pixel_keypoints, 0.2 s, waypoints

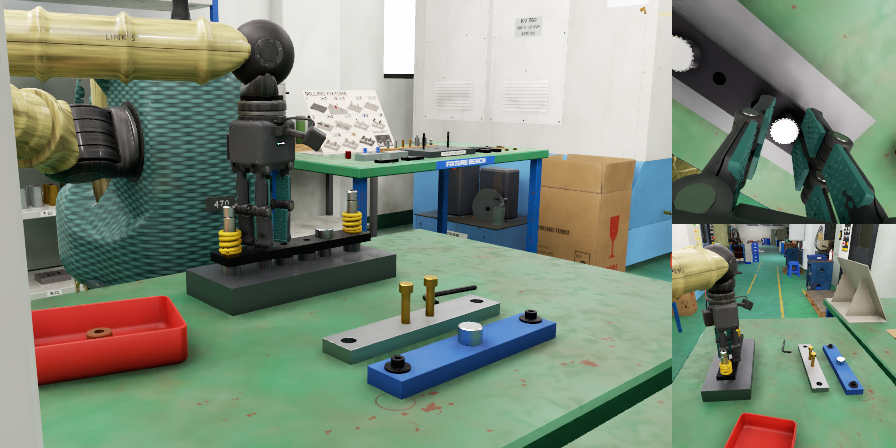R -96 8 925, 0 98 19, -48 17 -86, 28. Base. Camera 1125, 0 -98 -19

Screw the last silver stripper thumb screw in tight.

R426376500434504502422514497 B500500500
